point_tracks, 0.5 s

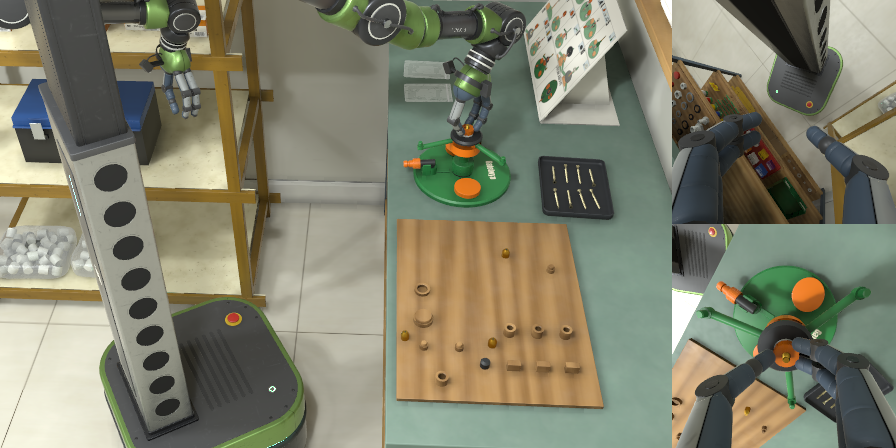R 283 -211 1851, 1 73 69, 75 -46 48, 19, tips 0 -18 145, 12 17 146, -12 19 146. L -351 -262 1952, 10 93 35, -63 -21 75, 49, tips 0 34 146, 12 -32 146, -12 -33 147. Base. Camera 2118, -1 -72 -69
0: (471.8, 78.9, 1.769)
1: (459.9, 129.2, 1.842)
2: (472.0, 122.0, 1.860)
3: (0.000, -0.018, 0.145)
4: (0.012, 0.017, 0.146)
5: (-0.012, 0.019, 0.146)
10: (172.3, 55.5, 1.910)
11: (173.8, 106.4, 1.978)
12: (188.7, 109.8, 1.926)
13: (0.000, 0.034, 0.146)
14: (0.012, -0.032, 0.146)
15: (-0.012, -0.033, 0.147)
base: (0.000, 0.000, 0.000)

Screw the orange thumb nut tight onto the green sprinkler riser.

0: (472.1, 78.9, 1.768)
1: (461.3, 131.0, 1.837)
2: (471.0, 120.2, 1.865)
3: (0.000, -0.022, 0.145)
4: (0.012, 0.021, 0.147)
5: (-0.012, 0.023, 0.147)
10: (172.4, 55.5, 1.910)
11: (173.8, 106.4, 1.978)
12: (188.9, 109.8, 1.926)
14: (0.012, -0.033, 0.146)
